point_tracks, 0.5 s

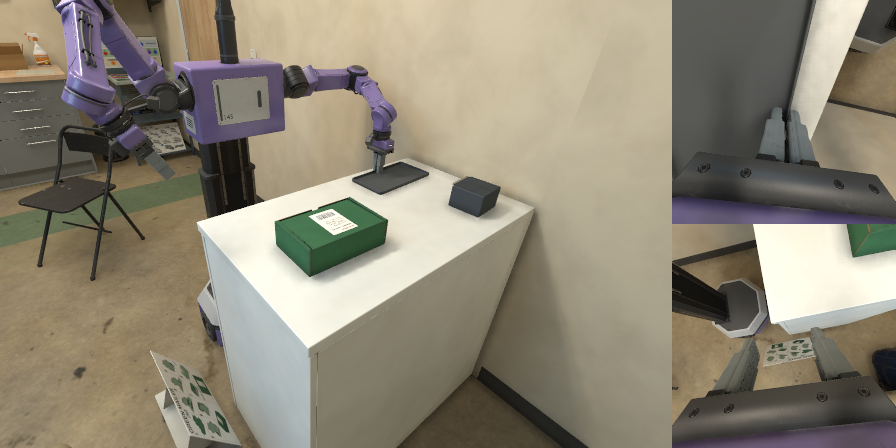R -424 -138 850, 36 60 72, 62 43 -66, 64. L 167 -219 1372, -4 85 52, -67 -41 62, 8. Base. Camera 1442, 4 -85 -52
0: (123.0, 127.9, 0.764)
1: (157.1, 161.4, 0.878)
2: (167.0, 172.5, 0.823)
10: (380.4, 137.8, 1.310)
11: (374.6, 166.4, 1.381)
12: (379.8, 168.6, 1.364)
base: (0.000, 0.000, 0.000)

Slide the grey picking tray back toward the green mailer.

0: (122.9, 127.9, 0.764)
1: (157.1, 161.4, 0.878)
2: (167.0, 172.5, 0.823)
10: (375.6, 139.0, 1.296)
11: (370.7, 168.1, 1.365)
12: (374.5, 169.8, 1.353)
